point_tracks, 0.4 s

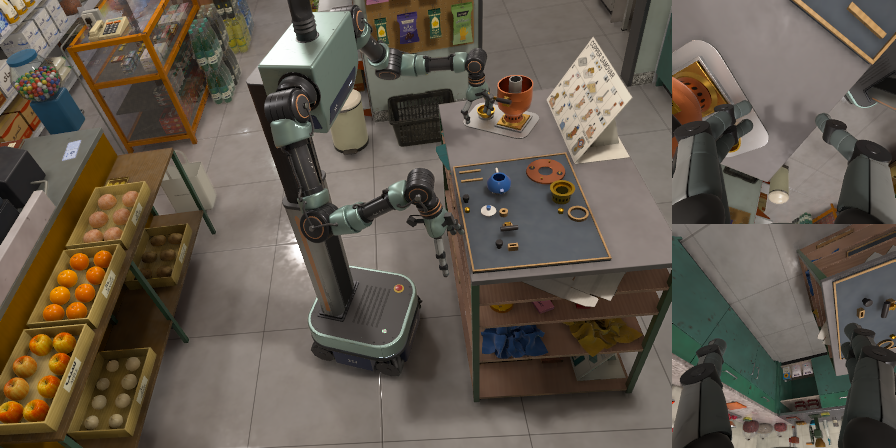R 311 71 1444, 45 69 56, 34 -72 61, 126, tips 0 -75 146, 12 74 147, -12 74 147. L 544 -417 2053, 21 67 71, -87 46 -17, 71, tips 0 44 146, 12 -43 147, -12 -43 147. Base. Camera 2268, -19 -68 -70
0: (434.8, 218.1, 1.376)
1: (444.2, 270.0, 1.399)
2: (455.6, 229.6, 1.488)
3: (0.000, -0.075, 0.146)
4: (0.012, 0.074, 0.147)
5: (-0.012, 0.074, 0.147)
10: (475.9, 87.9, 1.967)
11: (466.8, 119.4, 2.045)
12: (486.3, 109.4, 2.061)
13: (0.000, 0.044, 0.146)
14: (0.012, -0.043, 0.147)
15: (-0.012, -0.043, 0.147)
base: (0.000, 0.000, 0.000)

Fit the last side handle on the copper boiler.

0: (434.9, 219.9, 1.374)
1: (444.3, 271.8, 1.398)
2: (455.7, 231.1, 1.486)
10: (476.0, 88.2, 1.963)
11: (466.8, 119.8, 2.041)
12: (486.4, 109.7, 2.057)
13: (0.000, 0.045, 0.146)
14: (0.012, -0.044, 0.147)
base: (0.009, -0.025, -0.193)
